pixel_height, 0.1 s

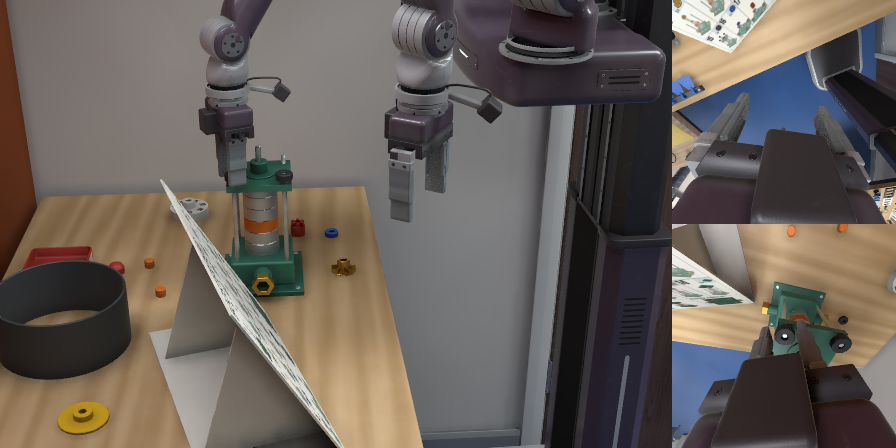R -175 636 1505, 0 100 -1, -44 1 90, 37. L 106 541 1196, 0 100 0, 50 0 87, 94. Base. Camera 855, 0 44 90, 100 1 0

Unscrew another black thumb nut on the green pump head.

R232172219500556500500 L418195314 B500500500
